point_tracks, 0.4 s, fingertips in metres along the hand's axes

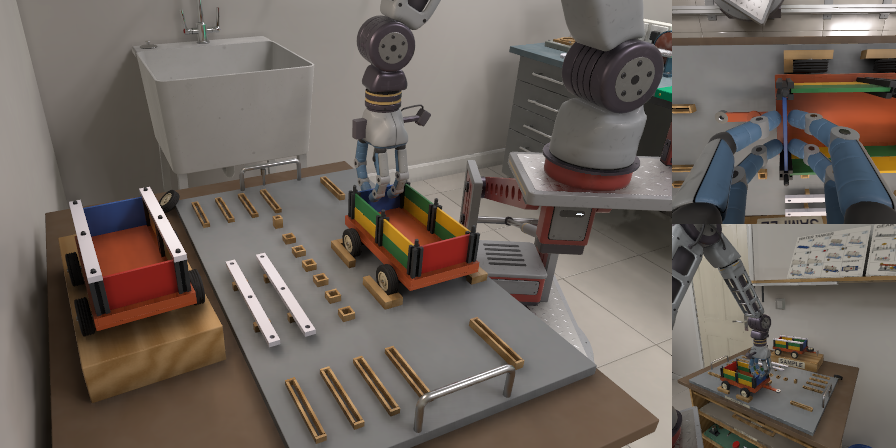R 77 -61 1004, 0 88 47, 43 43 -79, 6, tips 18 -10 146, 18 12 146, -18 12 146, -18 -10 146. Base. Camera 546, 1 -87 -48
0: (381.2, 123.4, 0.947)
1: (375.1, 185.9, 1.014)
2: (382.3, 191.5, 0.993)
3 thumb: (0.018, -0.010, 0.146)
4 index: (0.018, 0.012, 0.146)
5 middle: (-0.018, 0.012, 0.146)
6 ring: (-0.018, -0.010, 0.146)
base: (0.000, 0.000, 0.000)

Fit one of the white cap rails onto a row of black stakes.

0: (378.1, 108.1, 0.926)
1: (370.9, 171.4, 0.999)
2: (380.9, 180.2, 0.966)
3 thumb: (0.018, -0.020, 0.146)
4 index: (0.018, 0.020, 0.146)
5 middle: (-0.018, 0.020, 0.146)
6 ring: (-0.018, -0.019, 0.146)
